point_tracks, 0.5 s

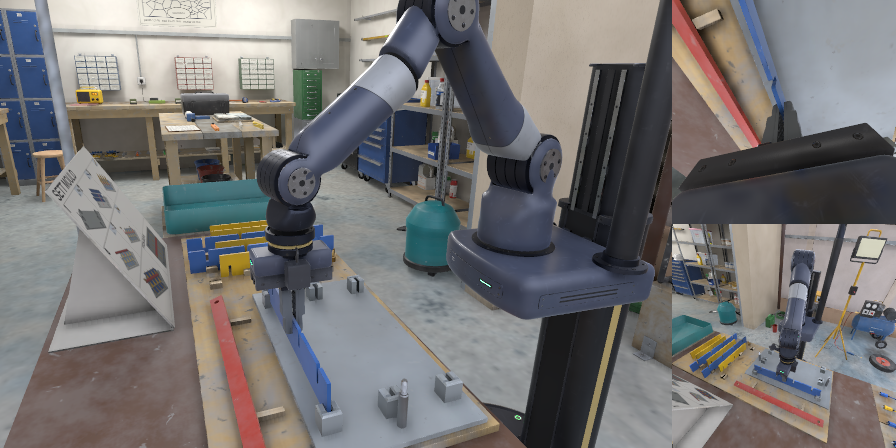R -65 149 682, -1 95 31, 94 -10 33, 4. Base. Camera 434, 1 -95 -32
0: (289.6, 247.9, 0.644)
1: (283.8, 323.6, 0.678)
2: (299.4, 320.8, 0.686)
base: (0.000, 0.000, 0.000)

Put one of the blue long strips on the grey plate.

0: (290.1, 256.5, 0.646)
1: (285.4, 330.7, 0.682)
2: (298.2, 328.3, 0.689)
